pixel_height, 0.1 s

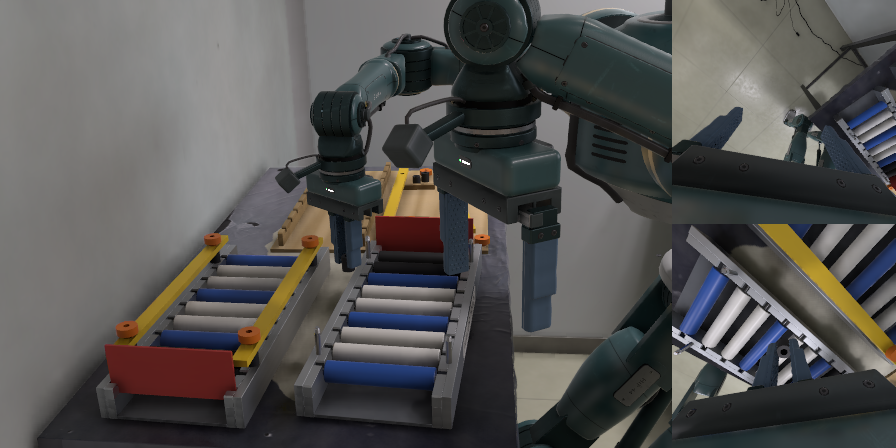R -11 449 1081, 0 100 0, -66 0 75, 16. L 110 280 599, 1 100 0, -37 0 93, 110. Base. Camera 590, -2 35 94, 100 6 0

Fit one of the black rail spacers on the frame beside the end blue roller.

R331271140500486501494 L492283310500500500500 B500500500
